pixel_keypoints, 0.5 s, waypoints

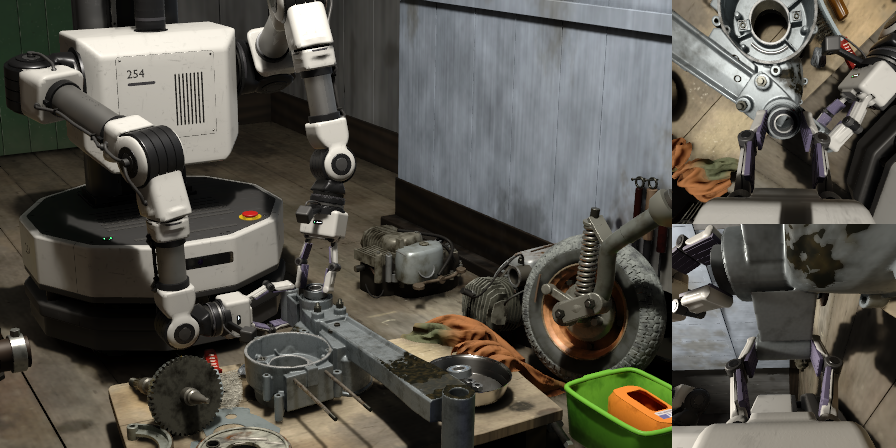R -93 151 1987, 88 -15 45, 1 95 30, 61. L -38 107 1905, -15 99 0, -90 -14 42, 42. Camera 891, -1 -96 -30

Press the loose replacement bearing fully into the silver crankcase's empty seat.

R392637500450594501451644499 L487492505467587499490592502
